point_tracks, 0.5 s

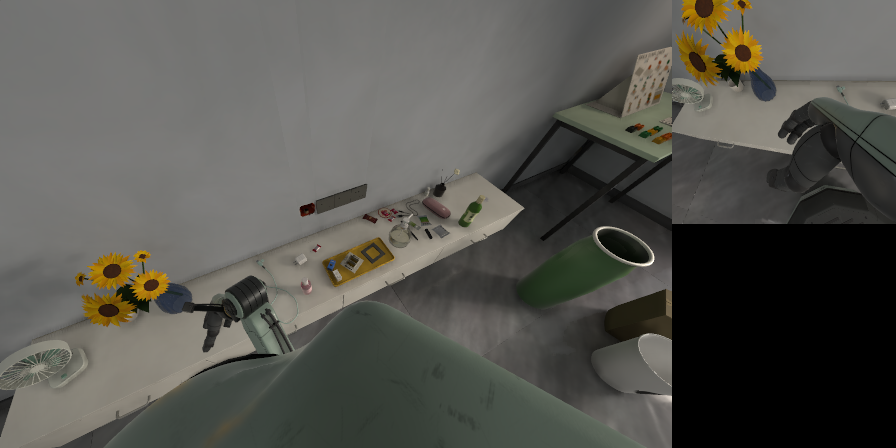R -353 307 626, -44 88 19, -34 -36 87, 58, tips 20 18 149, 31 94 150, 8 95 150, -13 48 80. Base. Head -59 52. Camera 940, 0 -62 -78
0: (223.5, 298.0, 0.603)
1: (206.5, 344.4, 0.592)
2: (210.6, 322.5, 0.660)
3: (0.020, 0.018, 0.149)
4: (0.031, 0.094, 0.150)
5: (0.008, 0.095, 0.150)
6: (-0.013, 0.048, 0.080)
base: (0.000, 0.000, 0.000)
head: (-1.033, 0.901)

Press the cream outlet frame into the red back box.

0: (273.7, 274.8, 0.668)
1: (247.4, 307.3, 0.670)
2: (259.4, 291.6, 0.744)
3: (0.020, 0.017, 0.149)
4: (0.031, 0.095, 0.150)
6: (-0.014, 0.048, 0.080)
head: (-1.030, 0.901)
